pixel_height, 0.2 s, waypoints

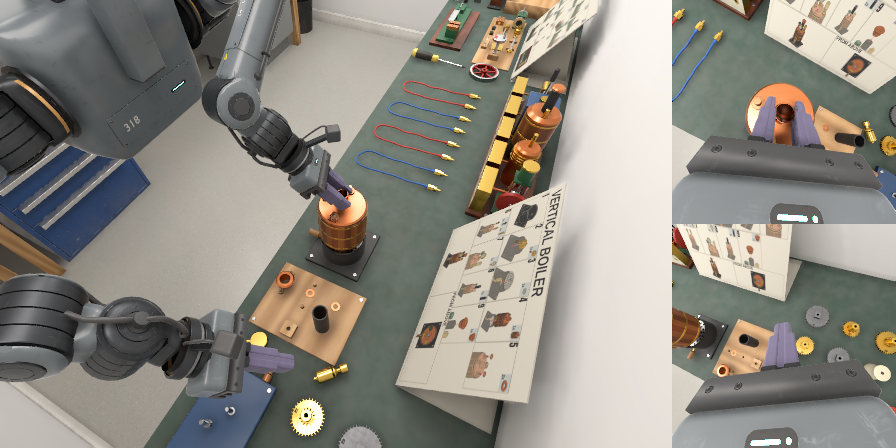R -90 521 119, 71 71 3, 6 -1 -100, 0. L 2 569 460, 64 77 -7, -12 0 -99, 25. Base. Camera 779, -2 82 57, 100 2 0

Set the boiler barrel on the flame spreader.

R281362258 L343195213500500500475 B500500500
